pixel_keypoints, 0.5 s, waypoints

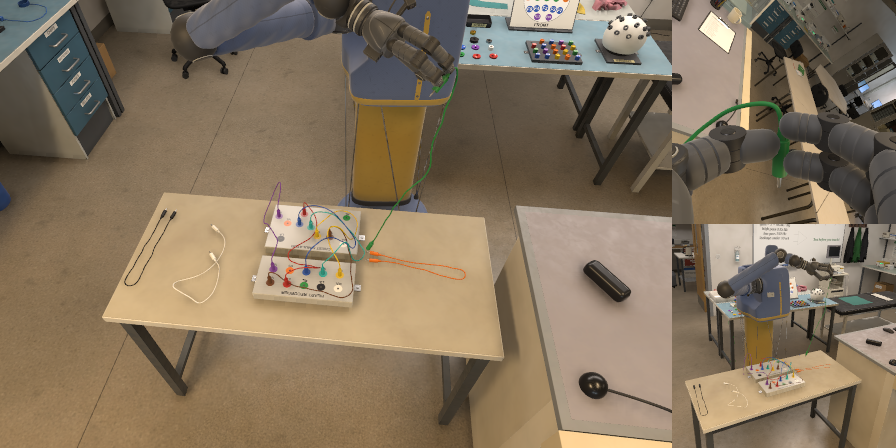R 199 -265 802, 77 62 -12, -20 6 -98, 1, tips 0 -15 160, 15 6 161, -15 11 160. Base. Camera 1249, 0 -64 -77

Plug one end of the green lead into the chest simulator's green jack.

R551336620602378625602379634t500521485i500481488m500483490 B500500500
